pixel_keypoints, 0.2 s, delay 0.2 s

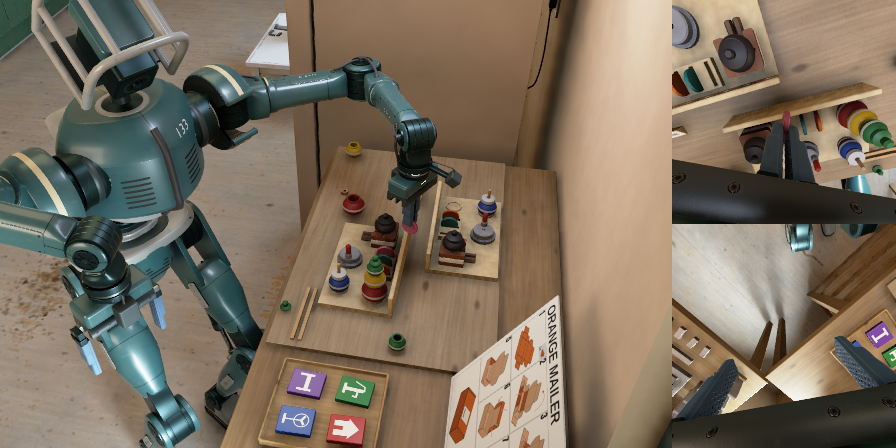R -326 185 1067, 2 76 65, 68 -49 55, 110. L 157 -12 1441, 1 76 65, -66 49 -57, 5. Base. Camera 1088, -2 -76 -65

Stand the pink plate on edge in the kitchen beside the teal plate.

L610417550605486548607479547
